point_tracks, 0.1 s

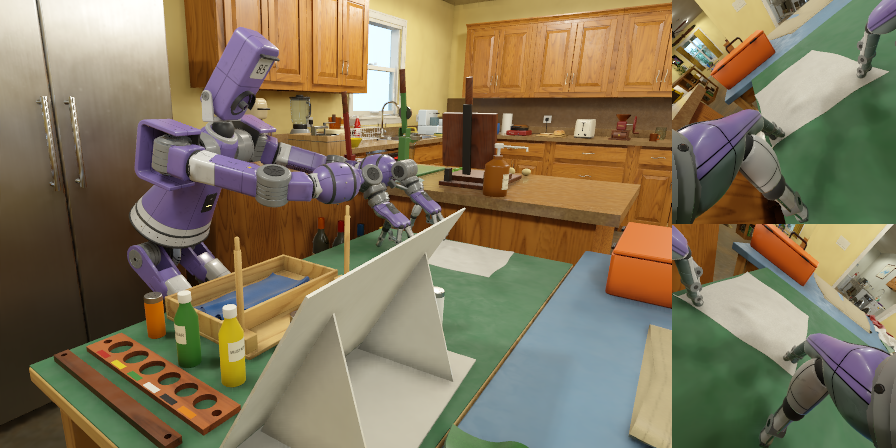R 178 71 1317, -4 96 28, 78 21 -59, 96, tips 15 -12 123, 24 105 124, 7 111 124, -10 40 66. L 294 30 1472, -4 96 29, -78 -21 58, 96, tips 15 12 123, 24 -104 125, 6 -110 124, -10 -41 66. Base. Camera 424, 1 -97 -26
0: (397.9, 207.8, 1.283)
1: (378.4, 242.4, 1.351)
2: (412.1, 251.7, 1.283)
3: (0.015, -0.012, 0.123)
4: (0.024, 0.105, 0.124)
5: (0.007, 0.111, 0.124)
6: (-0.010, 0.040, 0.066)
10: (427.4, 196.9, 1.437)
11: (408.3, 228.2, 1.506)
12: (439.8, 236.0, 1.438)
13: (0.015, 0.012, 0.123)
14: (0.024, -0.104, 0.125)
15: (0.006, -0.110, 0.124)
16: (-0.010, -0.041, 0.066)
base: (0.000, 0.000, 0.000)

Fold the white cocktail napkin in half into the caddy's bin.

0: (393.4, 208.2, 1.292)
1: (374.4, 242.3, 1.359)
2: (405.9, 251.6, 1.295)
3: (0.015, -0.012, 0.122)
4: (0.024, 0.106, 0.123)
5: (0.006, 0.099, 0.126)
10: (423.3, 197.3, 1.445)
11: (404.0, 228.1, 1.514)
12: (435.1, 236.3, 1.447)
14: (0.024, -0.106, 0.124)
15: (0.006, -0.103, 0.126)
16: (-0.010, -0.040, 0.066)
